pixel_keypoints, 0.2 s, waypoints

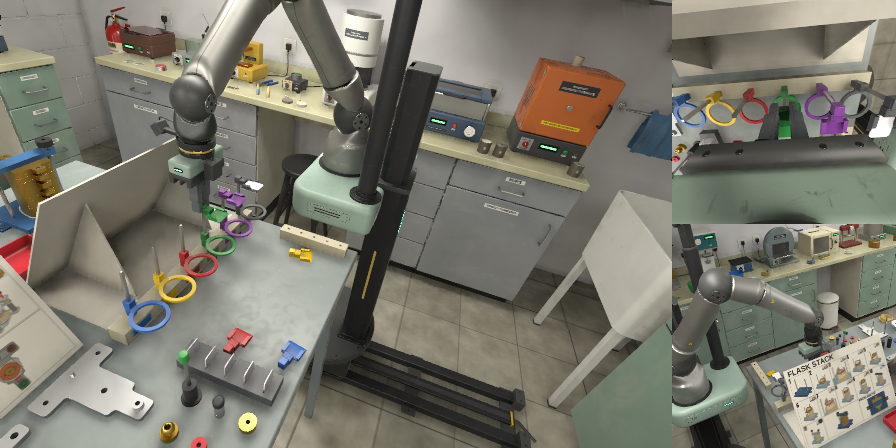R -287 -42 743, -17 79 59, 31 -52 80, 13. Base. Camera 591, 14 -80 -58

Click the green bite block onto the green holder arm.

R362398509363477516368470501 B500500500
